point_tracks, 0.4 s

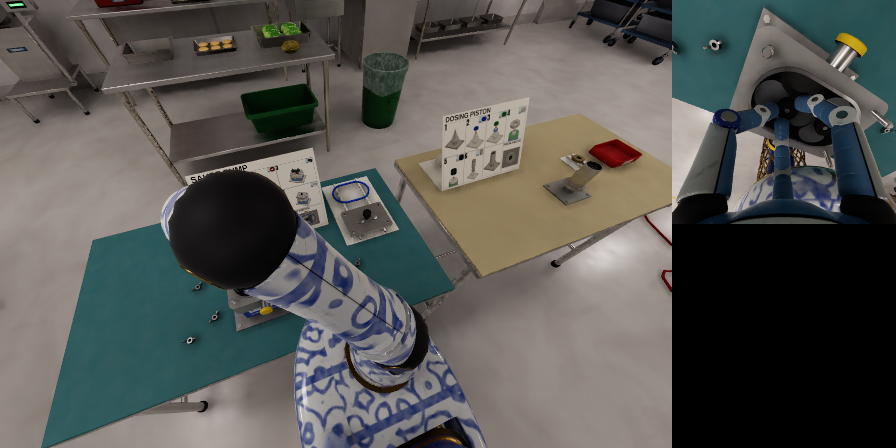R -246 163 688, 1 58 81, 94 -27 18, 17, tips 0 -16 146, 23 9 148, -9 2 142. Base. Head -20 54. Camera 809, 0 -58 -81
0: (231.6, 261.8, 0.591)
1: (239.9, 283.5, 0.685)
2: (253.4, 279.3, 0.692)
3: (0.000, -0.016, 0.146)
4: (0.023, 0.009, 0.148)
5: (-0.009, 0.002, 0.142)
base: (0.000, 0.000, 0.000)
head: (-0.351, 0.951)

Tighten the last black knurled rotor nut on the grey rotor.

0: (231.9, 260.0, 0.597)
1: (243.0, 279.4, 0.695)
2: (250.0, 279.7, 0.694)
3: (0.000, -0.010, 0.142)
4: (0.004, 0.002, 0.140)
5: (-0.005, 0.003, 0.140)
base: (0.001, 0.000, -0.001)
